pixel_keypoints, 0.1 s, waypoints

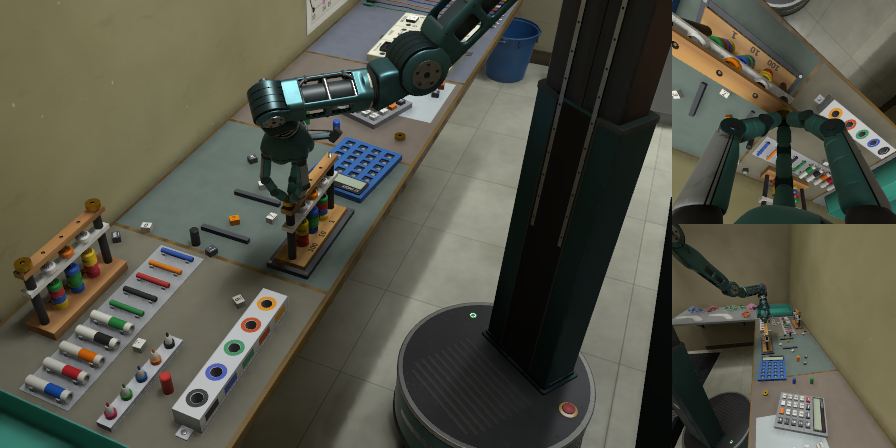R -91 -61 1362, -1 78 63, -31 59 -74, 8, tips 0 -13 152, 11 6 152, -11 6 153. Base. Camera 1008, 0 -77 -63

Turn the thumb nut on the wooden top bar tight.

R451372499450443501456458499t500499500i500500499m500500500 B500500500
